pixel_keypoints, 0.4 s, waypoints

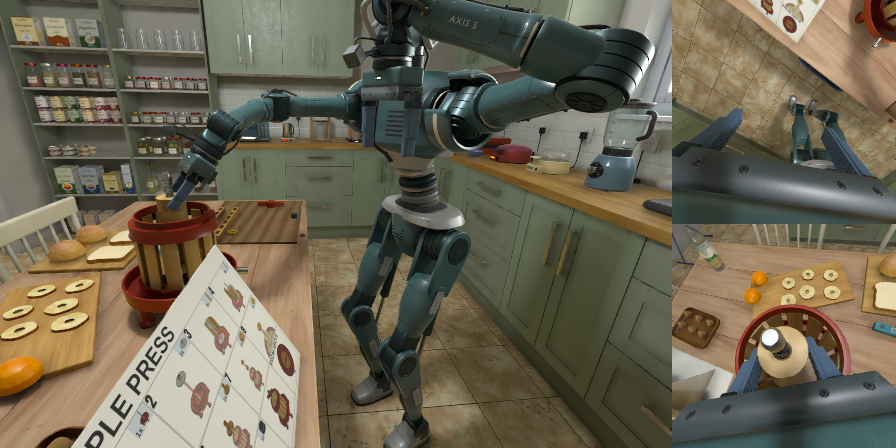R -375 -52 740, -55 83 -6, -55 -30 78, 57. L 88 -140 572, -2 93 36, -45 -33 83, 110. Base. Camera 490, 2 -93 -35

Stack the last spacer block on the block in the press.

R366400499340472490333457508 B500500500
